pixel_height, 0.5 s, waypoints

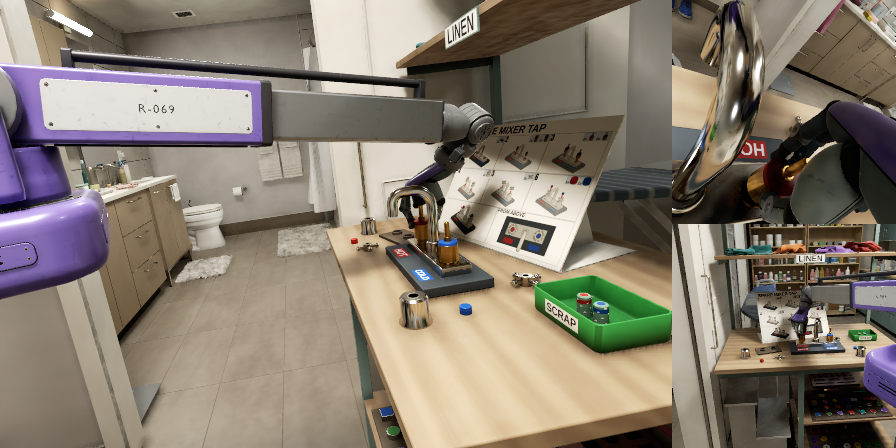R 163 220 874, -2 100 0, -89 -2 46, 27, tips 15 26 122, 24 68 123, 6 68 123, -7 29 64, -17 31 56. Base. Camera 304, -3 22 97, 99 13 0

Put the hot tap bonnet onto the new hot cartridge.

R421221084500536500485t502519494i498490498m500490496r500500499l500500500 B500500500
